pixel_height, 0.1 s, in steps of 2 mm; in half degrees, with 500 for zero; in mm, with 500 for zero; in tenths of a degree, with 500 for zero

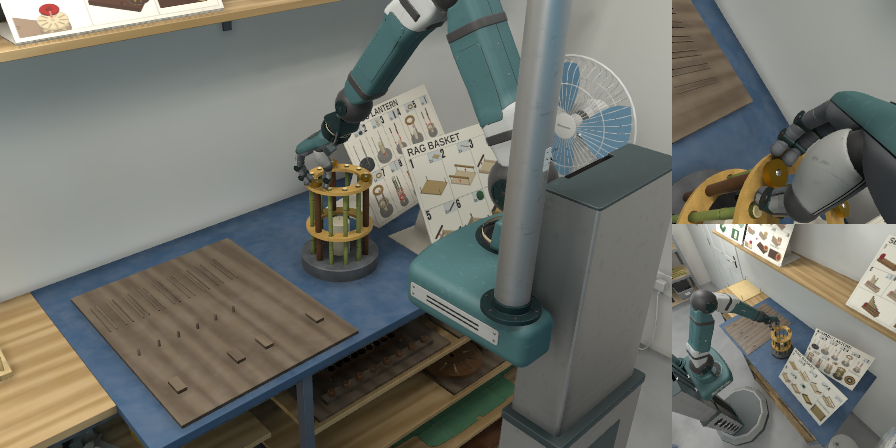R -55 670 1416, 9 99 12, -81 0 58, 32, tips 15 23 124, 23 70 125, 7 70 125. Base. Camera 1764, -1 48 88, 100 2 0

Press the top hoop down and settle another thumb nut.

R315181546501499499501t500500500i500500501m500500500 B500500500
